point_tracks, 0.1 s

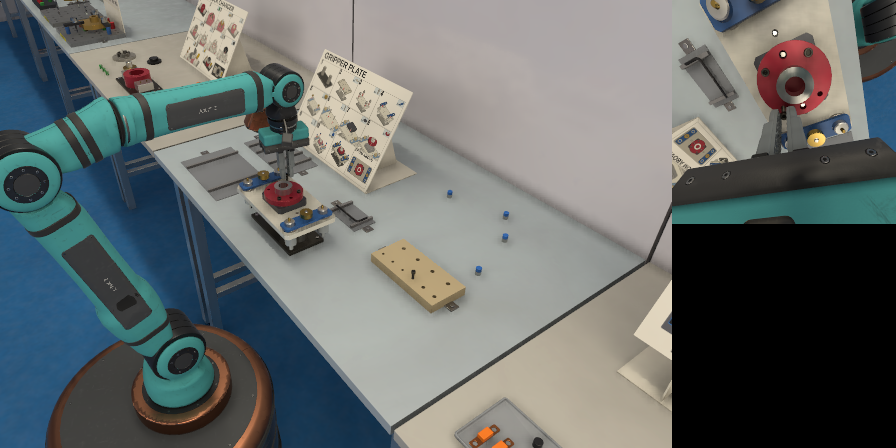R -122 -128 1355, 1 80 59, -91 25 -32, 9. Base. Camera 1700, -1 -80 -59
0: (282.4, 127.0, 1.283)
1: (291.0, 169.9, 1.359)
2: (279.9, 172.5, 1.350)
base: (0.000, 0.000, 0.000)

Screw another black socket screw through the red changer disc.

0: (282.6, 130.1, 1.289)
1: (291.0, 172.7, 1.364)
2: (280.4, 175.1, 1.355)
